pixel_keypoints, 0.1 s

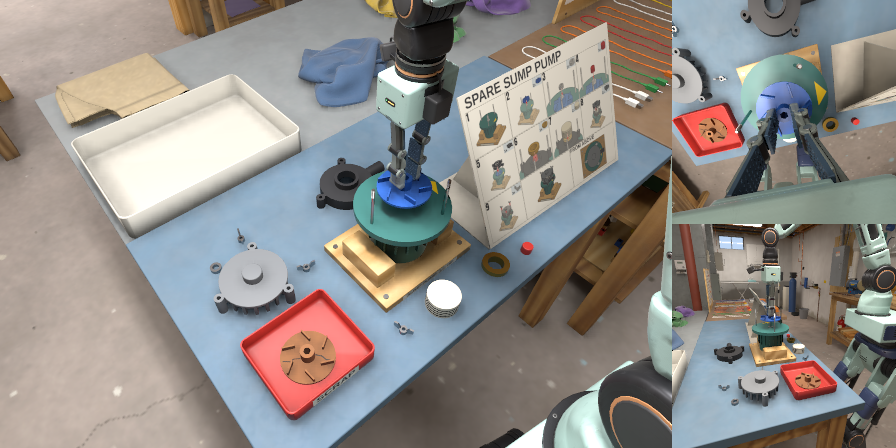R 112 -85 740, 2 64 77, 79 -49 38, 21. Base. Camera 724, -3 -65 -76

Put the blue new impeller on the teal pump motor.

R576331505561429507575416502
